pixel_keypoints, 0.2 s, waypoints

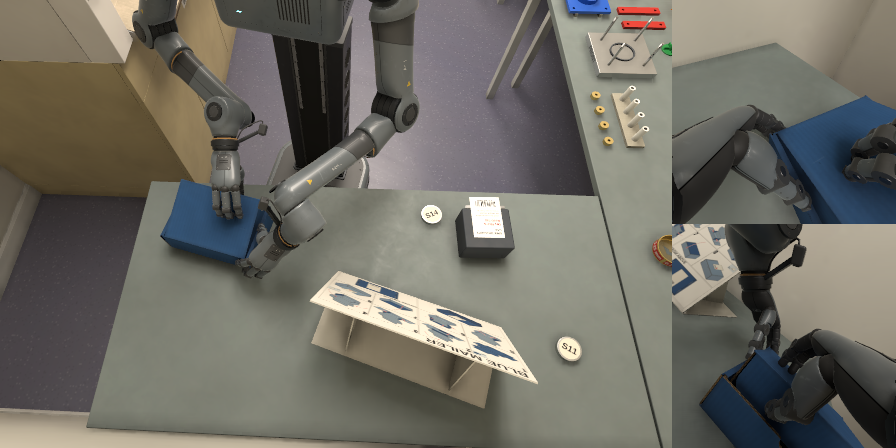R -245 -48 1024, 1 72 69, 0 69 -72, 51, tips 17 13 124, 27 80 125, 6 80 124, -15 79 121. L -207 56 1021, -43 -14 89, 45 -89 8, 88, tips 19 5 124, 28 -99 125, 6 -100 125, -17 -94 121. Base. Camera 1020, -1 -41 -91

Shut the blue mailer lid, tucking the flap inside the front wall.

R392413501403460496399483507t500505500i500500500m500501501r500502500 L430547505425507504408557505t498490501i500506500m500503500r500500500
